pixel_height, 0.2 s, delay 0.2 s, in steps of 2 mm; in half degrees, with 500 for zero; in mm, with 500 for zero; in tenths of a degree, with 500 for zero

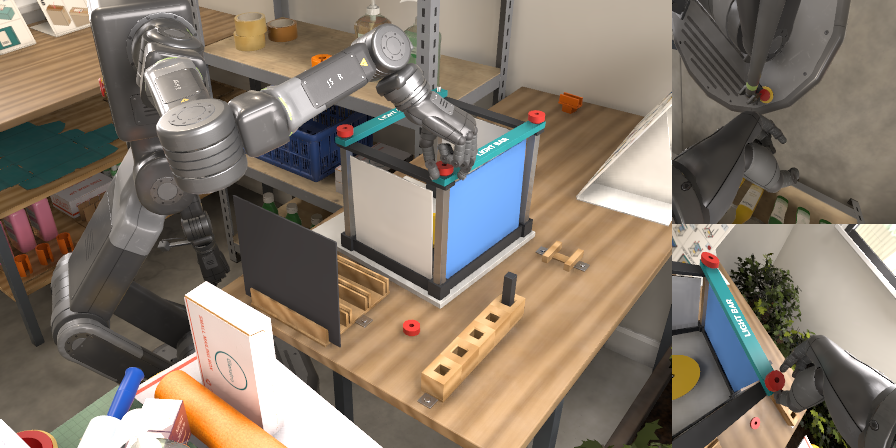R 153 560 972, 2 100 0, 97 -2 -24, 15, tips 9 25 124, 15 66 126, 6 43 74, -10 40 66, -21 39 59. L -420 1240 1623, -10 68 73, -30 -72 63, 27, tips 15 -17 124, 15 -76 126, 7 -44 74, -10 -40 66, -21 -39 59. Base. Camera 1629, -3 56 83, 100 5 0

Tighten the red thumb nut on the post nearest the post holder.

R450169534500515499504t514499499i500505499m500500500r500500500l500500501 L211271194500500500499t500500500i500501500m500500500r500500499l500500500 B500500500
